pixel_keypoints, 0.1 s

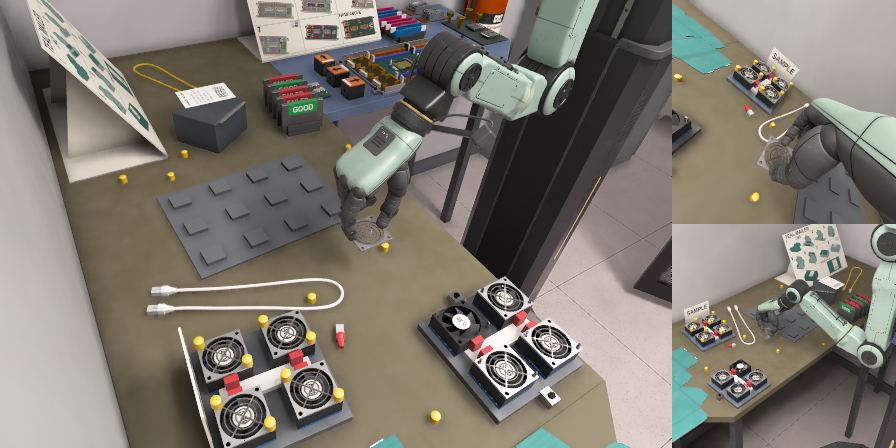R 51 2 728, -5 73 68, -85 33 -41, 22, tips 20 29 149, 20 85 150, 8 54 76, -13 52 68. Base. Camera 594, 5 -72 -69

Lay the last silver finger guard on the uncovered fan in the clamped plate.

R567432457564522457549531465t501507499i501493499m500499500r500500500
